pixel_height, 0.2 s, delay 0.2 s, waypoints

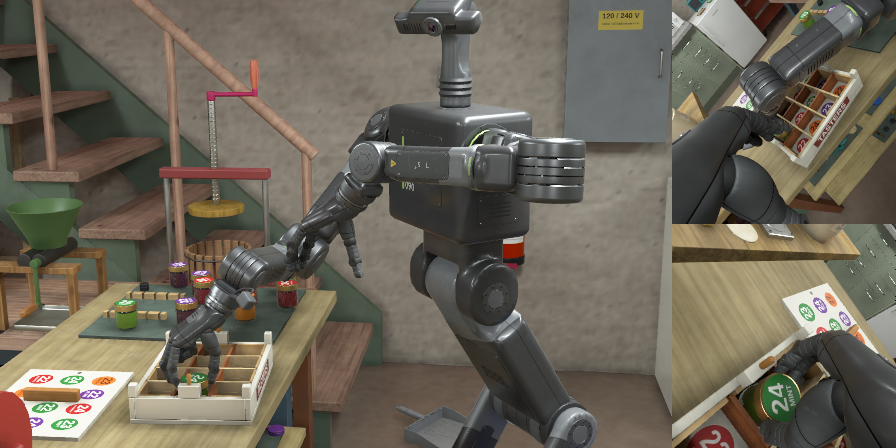R -275 670 1602, -1 100 0, -95 -1 -32, 44, tips 15 16 124, 24 75 125, 6 75 125, -10 43 56, -22 41 51. L -21 448 1563, 0 100 0, 87 0 -49, 96, tips 15 12 123, 21 -106 124, 4 -106 125, -13 -107 122, -28 -104 102. Base. Camera 740, 0 23 97, 100 2 0

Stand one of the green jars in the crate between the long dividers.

R192377072500500500502t500498500i500502500m500502500r500499500l500500500 L327266292500500500500 B500500500
